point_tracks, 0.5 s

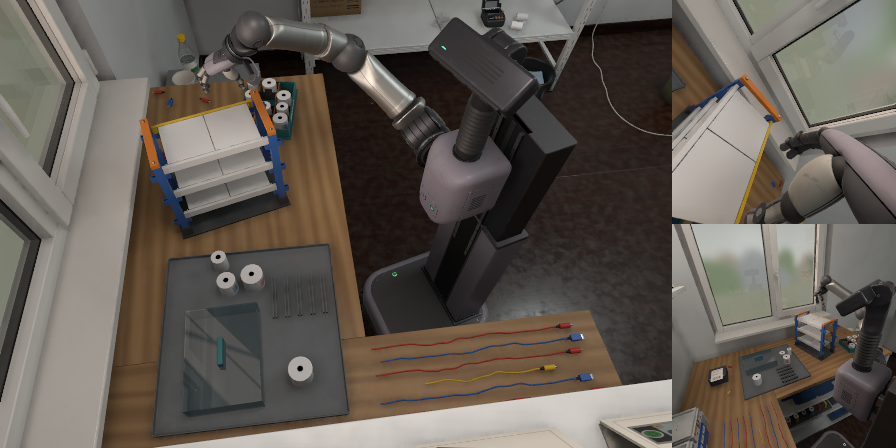R -266 -327 1118, 0 32 95, -100 2 -1, 72, tips 13 -3 104, 20 81 105, 5 81 105, -8 34 55. Base. Camera 1207, 0 -54 -84
0: (210.9, 52.4, 1.005)
1: (242.6, 85.6, 1.119)
2: (204.1, 86.0, 1.118)
3: (0.013, -0.003, 0.104)
4: (0.020, 0.081, 0.105)
5: (0.005, 0.081, 0.105)
6: (-0.008, 0.034, 0.055)
base: (0.000, 0.000, 0.000)

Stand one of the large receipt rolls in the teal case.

0: (210.7, 104.7, 0.963)
1: (244.3, 139.7, 1.069)
2: (205.7, 134.7, 1.077)
3: (0.012, -0.002, 0.104)
4: (0.020, 0.082, 0.106)
